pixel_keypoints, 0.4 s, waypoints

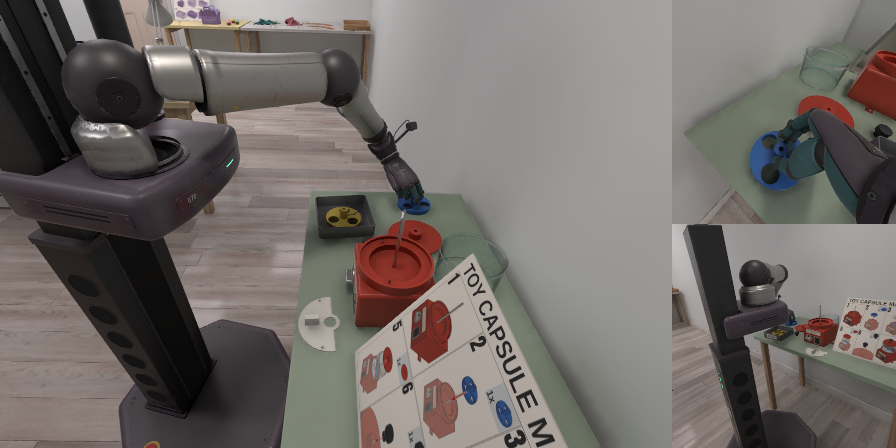R 242 -85 992, 40 62 67, 32 59 -74, 14, tips 15 30 125, 24 59 125, 6 60 126, -10 41 59, -21 40 53. Base. Camera 1293, 3 -79 -61

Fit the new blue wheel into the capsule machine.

R569393458578437456581442466t501513496i499494498m500492497r500501498l500501499
